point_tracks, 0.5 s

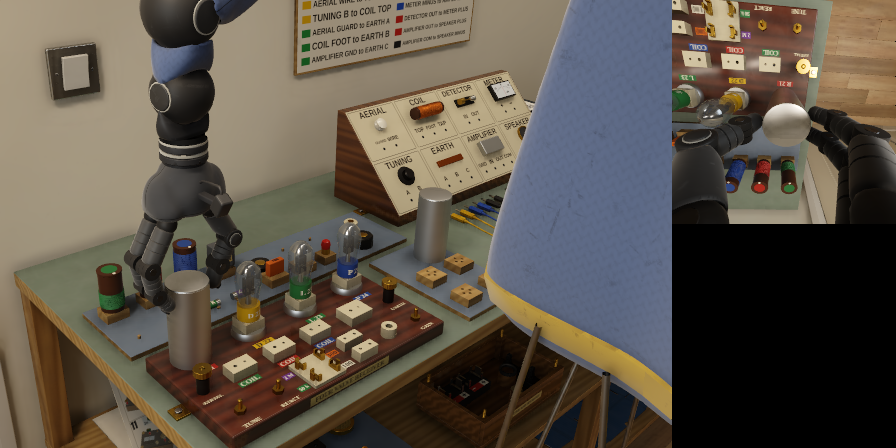R -198 80 1007, -6 90 43, -73 25 -63, 57, tips 0 -40 176, 15 41 178, -15 39 178. Base. Camera 670, 4 -89 -44
0: (184.4, 200.8, 0.956)
1: (211.0, 274.4, 1.032)
2: (161.7, 291.9, 0.983)
3: (0.000, -0.040, 0.176)
4: (0.015, 0.041, 0.178)
5: (-0.015, 0.039, 0.178)
base: (0.000, 0.000, 0.000)

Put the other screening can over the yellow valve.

0: (187.3, 177.2, 0.946)
1: (216.4, 252.4, 1.024)
2: (161.6, 270.8, 0.970)
3: (0.000, -0.044, 0.176)
4: (0.015, 0.043, 0.178)
5: (-0.015, 0.043, 0.178)
